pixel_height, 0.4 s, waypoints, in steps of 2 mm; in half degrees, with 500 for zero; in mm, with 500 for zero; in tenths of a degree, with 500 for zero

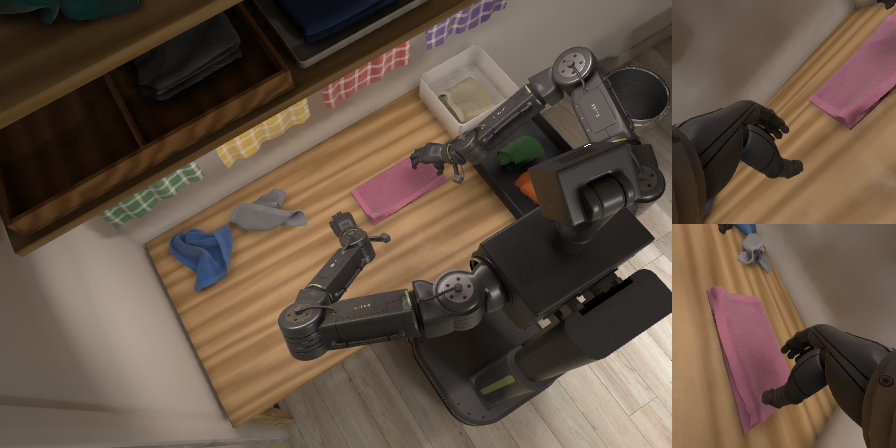R 129 1396 710, -4 100 4, -93 -5 36, 58, tips 12 4 105, 17 75 105, 3 75 105, -10 75 102, -23 77 91. L -98 1390 528, -4 99 10, 39 11 -91, 42, tips 13 -12 105, 18 -66 105, 3 -67 105, -10 -68 102, -23 -69 92. Base. Camera 2288, -9 93 36, 100 10 0

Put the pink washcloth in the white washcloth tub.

R411168448496466494499t500500500i500500500m500499500r500500500l500500500 L329244453497504498500t500500500i500500500m500500500r500500500l500500500
